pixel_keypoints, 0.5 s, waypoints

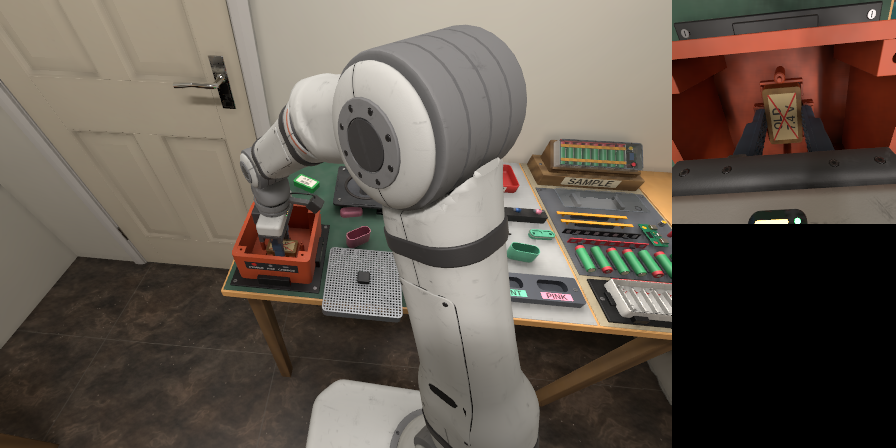R -123 46 692, 0 67 74, -11 74 -67, 37. Base. Head 8 48. Camera 579, 0 -67 -74

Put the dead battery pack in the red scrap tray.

R438470492447513490443539496 B500500500
